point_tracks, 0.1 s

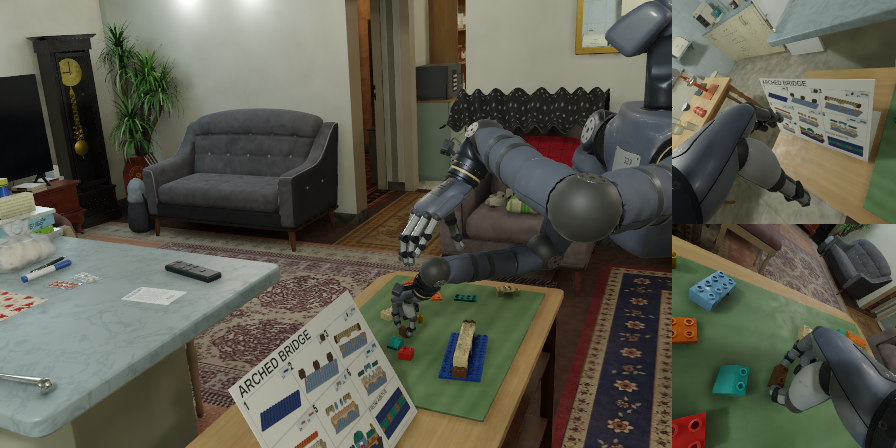R 180 277 1696, 4 94 33, -53 -25 81, 15, tips 15 25 124, 15 66 125, 6 44 72, -10 40 64, -21 39 57. L 178 49 1181, 6 96 29, 92 -16 34, 96, tips 15 12 123, 21 -106 124, 4 -106 125, -13 -107 122, -28 -104 102. Base. Camera 792, -6 -96 -29
0: (402.9, 286.4, 1.657)
1: (407.3, 330.4, 1.682)
2: (399.1, 325.3, 1.710)
3: (0.015, 0.025, 0.124)
4: (0.015, 0.066, 0.125)
5: (0.006, 0.044, 0.072)
6: (-0.010, 0.040, 0.064)
7: (-0.021, 0.039, 0.057)
10: (430.4, 186.1, 1.146)
11: (458.7, 243.9, 1.201)
12: (403.7, 255.1, 1.161)
13: (0.015, 0.012, 0.123)
14: (0.021, -0.106, 0.124)
15: (0.004, -0.106, 0.125)
16: (-0.013, -0.107, 0.122)
17: (-0.028, -0.104, 0.102)
base: (0.000, 0.000, 0.000)

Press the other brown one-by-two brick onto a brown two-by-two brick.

0: (405.4, 285.4, 1.646)
1: (407.7, 328.6, 1.677)
2: (402.7, 325.7, 1.693)
3: (0.017, 0.046, 0.118)
4: (0.019, 0.045, 0.118)
5: (0.006, 0.044, 0.069)
6: (-0.010, 0.040, 0.061)
7: (-0.020, 0.039, 0.056)
10: (430.4, 186.1, 1.146)
11: (458.7, 243.9, 1.201)
12: (403.8, 255.2, 1.161)
